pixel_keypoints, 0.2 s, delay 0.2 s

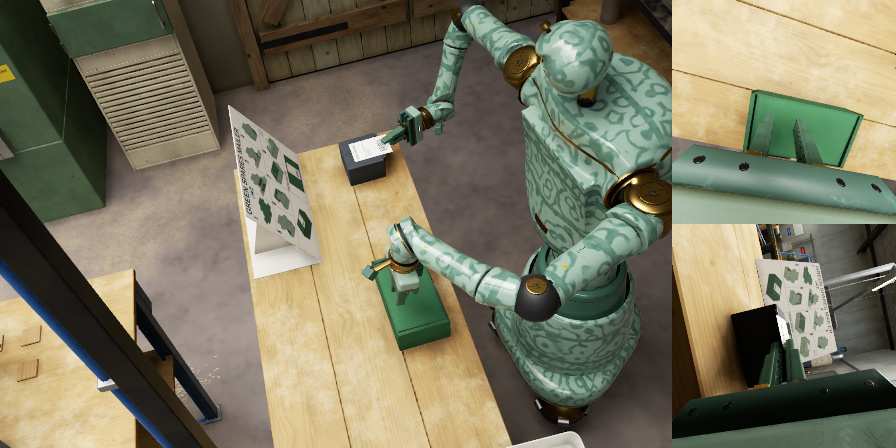R 147 -241 2022, -81 53 -24, -17 -61 -78, 7. L 144 163 1599, -2 64 76, -23 -75 62, 28. Base. Camera 2316, -15 -61 -78

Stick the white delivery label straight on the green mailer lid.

R580347499549380497548373501 L565557500 B500500500
